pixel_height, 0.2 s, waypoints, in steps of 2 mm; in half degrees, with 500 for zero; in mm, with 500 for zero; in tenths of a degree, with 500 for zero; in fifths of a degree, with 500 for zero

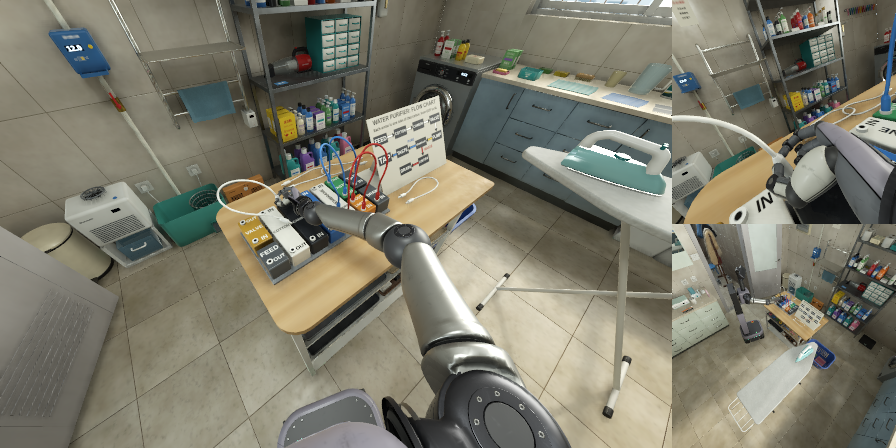R -205 513 583, -91 38 18, 19 -1 98, 3, tips 14 27 90, 17 48 92, 6 38 53, -8 36 47. Base. Head -18 48. Camera 1375, 0 74 67, 100 0 0

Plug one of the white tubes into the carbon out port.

R278198429497501489497t501508497i501490493m500500501r500500500 B500500500 E499500
